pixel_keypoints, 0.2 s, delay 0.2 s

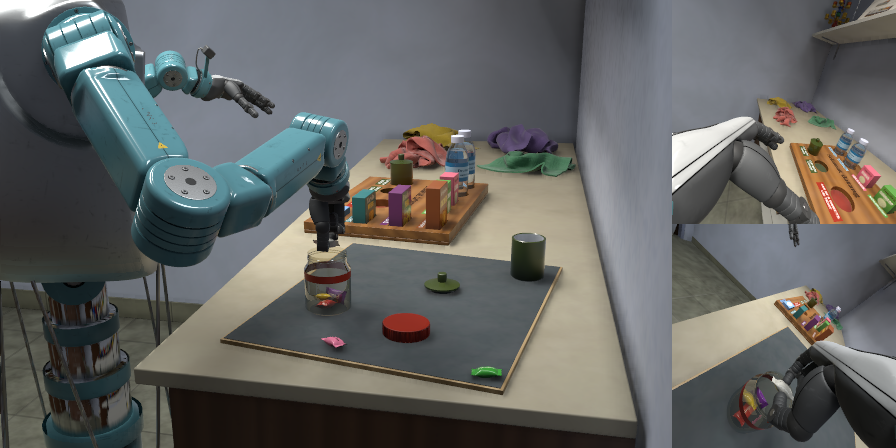R -10 41 1206, 2 96 28, 23 -28 93, 5, tips 18 33 106, 18 60 108, 6 45 63. L -172 -263 1766, 81 58 -1, -21 28 -94, 96, tips 15 12 123, 21 -106 124, 4 -106 125. Base. Camera 484, -2 -96 -28

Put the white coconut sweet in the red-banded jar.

R490432501491546499494538503t500499500i500501501m500500500 L383284500
